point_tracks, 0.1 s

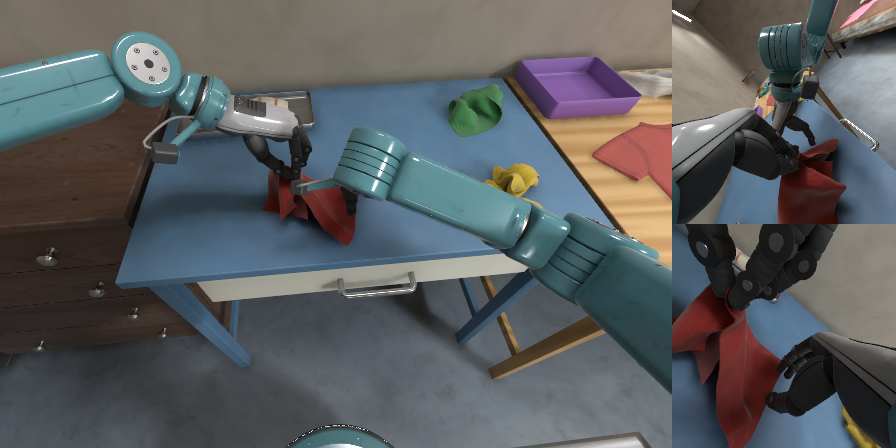R 30 -47 581, -2 56 83, 11 -82 56, 33, tips 15 23 124, 21 71 125, 4 71 125. L -69 -85 499, 24 54 81, -96 27 10, 0, tips 15 -37 125, 21 -49 125, 4 -50 125. Base. Head -6 54. Camera 1263, 0 -58 -81
0: (356.0, 148.7, 0.481)
1: (350.2, 209.2, 0.566)
2: (352.4, 186.6, 0.596)
3: (0.015, 0.023, 0.124)
4: (0.021, 0.071, 0.125)
5: (0.004, 0.071, 0.125)
10: (258.7, 105.8, 0.401)
11: (285.7, 171.0, 0.500)
12: (297.6, 167.4, 0.498)
13: (0.015, -0.037, 0.125)
14: (0.021, -0.049, 0.125)
15: (0.004, -0.050, 0.125)
base: (0.000, 0.000, 0.000)
head: (-0.100, 0.948)

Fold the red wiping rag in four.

0: (353.1, 151.7, 0.488)
1: (347.7, 211.2, 0.572)
2: (350.2, 188.7, 0.602)
3: (0.015, 0.022, 0.124)
10: (258.5, 106.0, 0.402)
11: (285.6, 171.1, 0.500)
12: (297.5, 167.5, 0.498)
13: (0.017, -0.053, 0.119)
14: (0.020, -0.040, 0.121)
15: (0.004, -0.047, 0.123)
